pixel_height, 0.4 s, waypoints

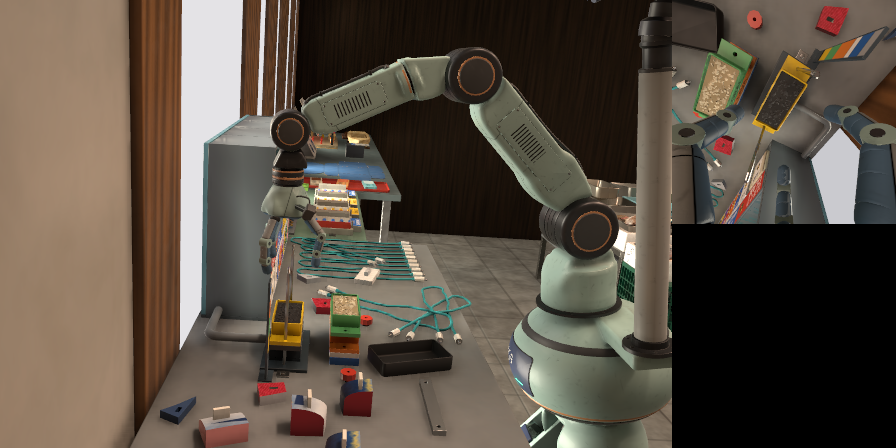R -74 383 1197, 1 100 -1, -100 1 -1, 100, tips 0 -58 147, 50 29 147, -50 29 147. Base. Camera 577, 2 25 97, 100 -7 0

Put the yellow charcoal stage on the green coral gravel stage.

R281301105500500501500t500500500i500500500m500500500 B500500500
